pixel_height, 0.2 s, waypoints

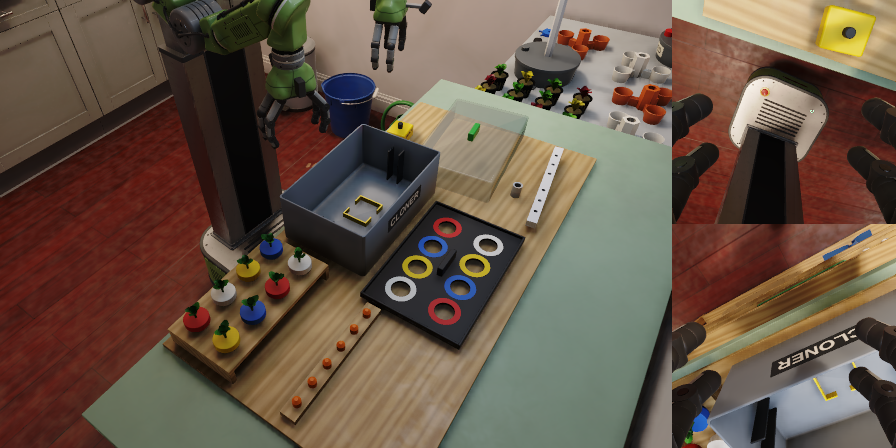R -104 595 871, -1 100 0, 88 1 48, 95, tips 18 -57 147, 18 54 147, -18 53 147, -18 -53 147. L 109 581 1161, -1 100 0, -32 -1 -95, 95, tips 18 57 147, 18 -54 147, -18 -54 147, -18 54 147. Base. Camera 774, -2 71 71, 100 3 0

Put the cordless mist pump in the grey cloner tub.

R313123172500519499483t500507500i500489500m500489500r500512500 L397052193500481499484t500493500i500511500m500511500r500489500 B500500500
